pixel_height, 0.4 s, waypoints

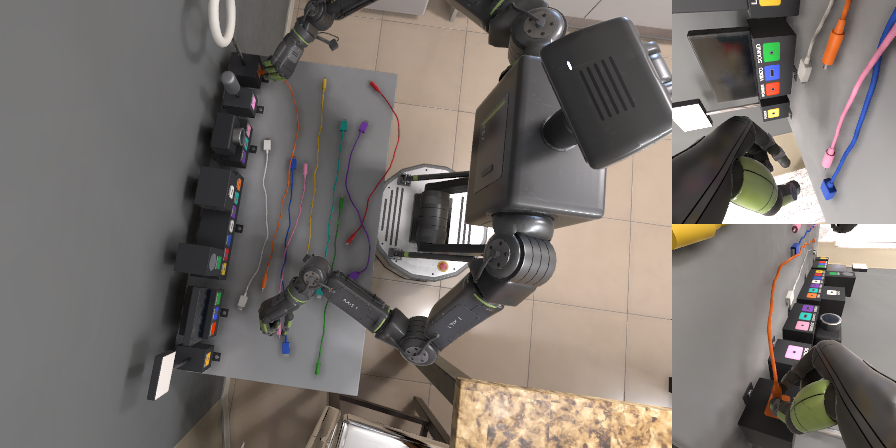R -196 1083 603, -79 61 8, -12 -3 -99, 0, tips 17 38 123, 16 58 126, 7 45 63, -10 43 56, -22 42 51. L -150 1066 -136, 0 58 -82, 100 2 1, 8, tips 15 -30 124, 15 -63 125, 6 -44 74, -10 -40 66, -21 -39 59. Base. Camera 1131, 0 99 14, 100 -1 0

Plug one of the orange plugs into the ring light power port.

R266070048500493498500t500520492i504476490m500499501r500500500l501499501 L276330065500500500499t500500500i500500500m500499499r500500500l499500500 B500500500
